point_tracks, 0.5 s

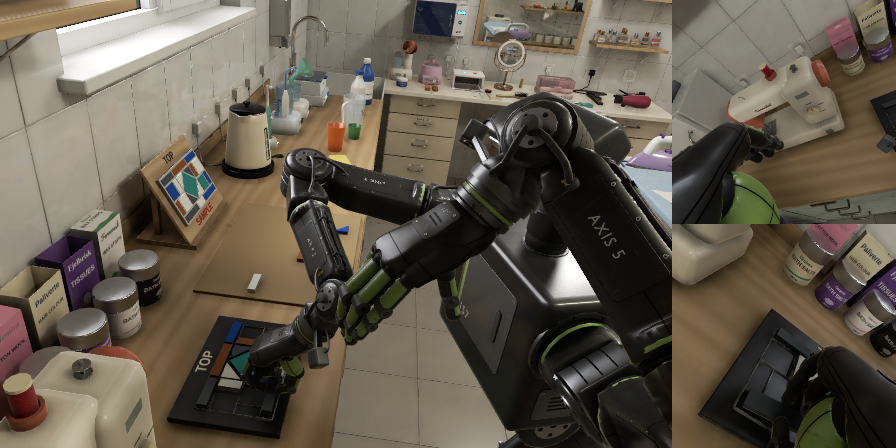R -112 289 889, -7 88 47, -99 -12 7, 5, tips 17 32 107, 18 60 108, 7 45 63, -10 43 56, -22 42 51. L 69 95 544, -7 87 48, 98 -3 20, 96, tips 15 12 123, 21 -106 124, 4 -106 125, -13 -107 122, -28 -104 102. Base. Camera 725, 7 -87 -48
0: (271.1, 336.3, 0.833)
1: (277.2, 391.6, 0.888)
2: (262.8, 389.4, 0.890)
3: (0.017, 0.032, 0.107)
4: (0.018, 0.060, 0.108)
5: (0.007, 0.045, 0.063)
6: (-0.010, 0.043, 0.056)
7: (-0.022, 0.042, 0.051)
10: (416.7, 213.1, 0.486)
11: (451.3, 309.7, 0.556)
12: (346.4, 317.4, 0.532)
13: (0.015, 0.012, 0.123)
14: (0.021, -0.106, 0.124)
15: (0.004, -0.106, 0.125)
16: (-0.013, -0.107, 0.122)
17: (-0.028, -0.104, 0.102)
base: (0.000, 0.000, 0.000)

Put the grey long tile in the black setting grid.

0: (271.7, 337.6, 0.847)
1: (275.1, 396.0, 0.893)
2: (263.9, 394.0, 0.895)
3: (0.018, 0.040, 0.102)
4: (0.020, 0.051, 0.103)
6: (-0.010, 0.042, 0.057)
7: (-0.022, 0.042, 0.052)
10: (416.6, 213.0, 0.486)
11: (451.3, 309.6, 0.556)
12: (346.4, 317.3, 0.532)
